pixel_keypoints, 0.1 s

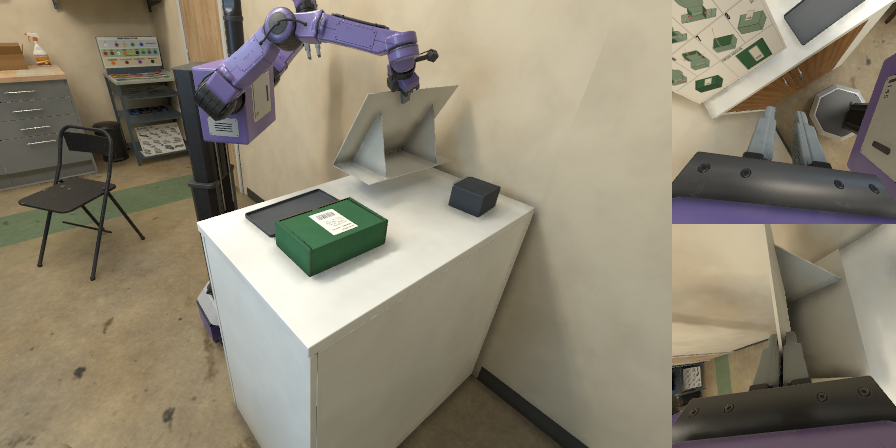R 212 -398 1087, 20 26 95, 50 80 -32, 7. L -78 -601 1227, 18 97 14, -98 17 13, 24. Base. Camera 1442, 4 -85 -52

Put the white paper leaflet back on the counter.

R566297527566328523570334526 L470192500471248500483243500 B500500500
